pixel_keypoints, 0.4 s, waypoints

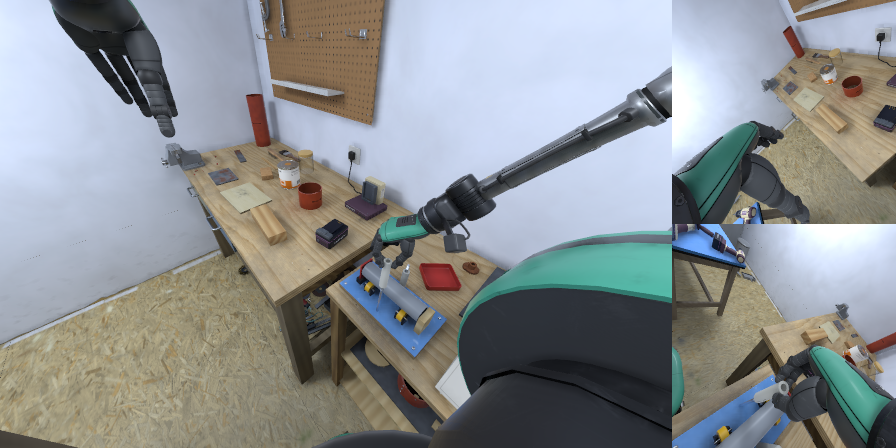R 123 89 524, -2 77 63, -94 -23 26, 11, tips 16 34 124, 24 61 125, 6 60 125, -10 43 56, -22 42 51. L -241 -152 319, -1 78 62, 50 54 -68, 96, tips 15 12 123, 21 -106 124, 4 -106 125, -13 -107 122, -28 -104 102. Base. Head -30 38. Camera 625, 0 -78 -62

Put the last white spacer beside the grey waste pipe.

R560499509555559511547556505t501510497i499495498m500494498r500500499l500500500 L280162500330354501331327500 B500500500 E500500
